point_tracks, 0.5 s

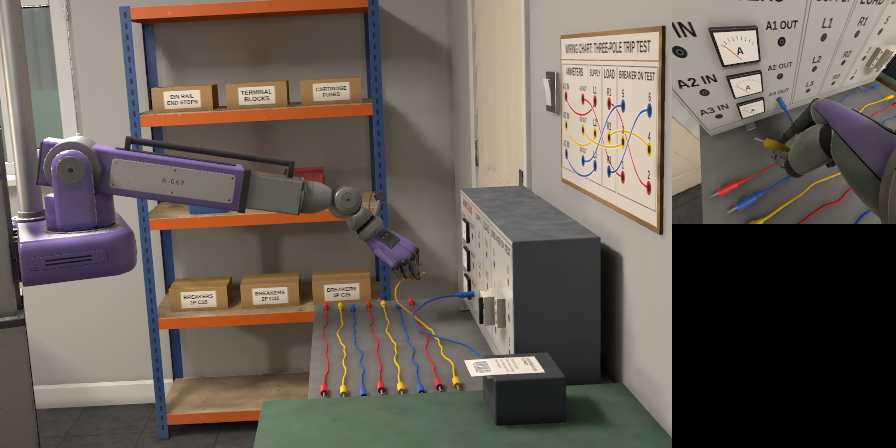R 174 115 2067, 33 74 58, 71 21 -67, 0, tips 16 36 121, 16 59 122, 7 33 70, -8 28 64, -17 31 57. Base. Camera 1391, -5 -98 -18
0: (396.3, 234.7, 1.997)
1: (408.5, 272.7, 2.073)
2: (415.3, 274.8, 2.060)
3: (0.016, 0.036, 0.121)
4: (0.016, 0.059, 0.122)
5: (0.007, 0.033, 0.070)
6: (-0.008, 0.028, 0.064)
7: (-0.017, 0.031, 0.057)
base: (0.000, 0.000, 0.000)

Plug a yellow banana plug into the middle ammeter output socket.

0: (397.5, 224.2, 1.963)
1: (419.7, 264.9, 2.022)
2: (423.3, 268.2, 2.004)
3: (0.017, 0.051, 0.116)
4: (0.018, 0.045, 0.118)
5: (0.007, 0.033, 0.071)
6: (-0.008, 0.029, 0.064)
7: (-0.016, 0.031, 0.057)
